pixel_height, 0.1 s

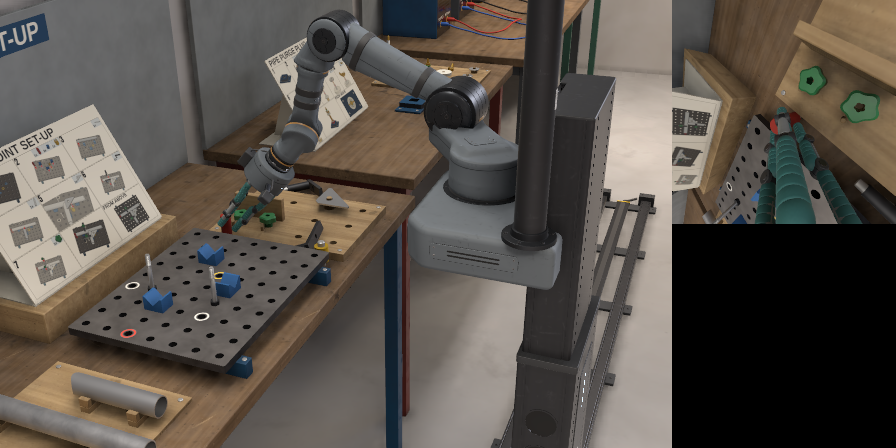R -282 874 1784, -62 77 14, 56 32 77, 29. Base. Camera 917, -2 45 89, 100 4 0

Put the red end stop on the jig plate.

R228213059500500500490 B500500500
